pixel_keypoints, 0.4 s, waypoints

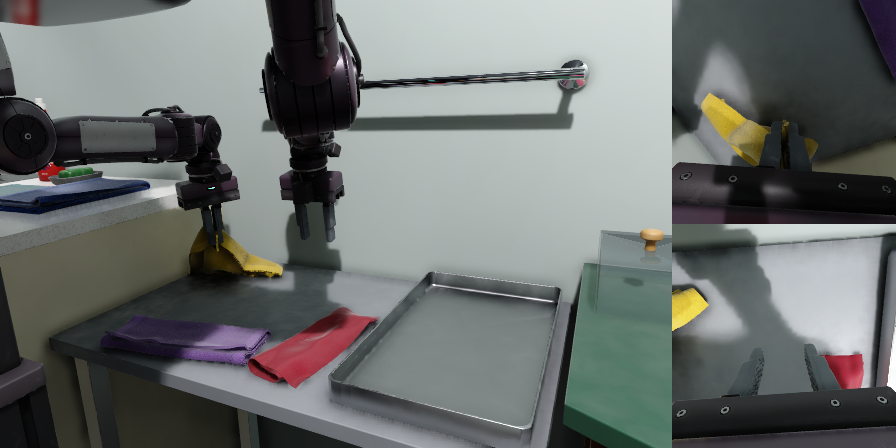R -36 19 960, 10 93 36, 90 8 -44, 45. L -243 27 1006, 7 95 31, -85 22 -49, 5. Base. Camera 1104, -4 -97 -25

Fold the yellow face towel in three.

R473423500 L355423471360514476370511471 B500500500
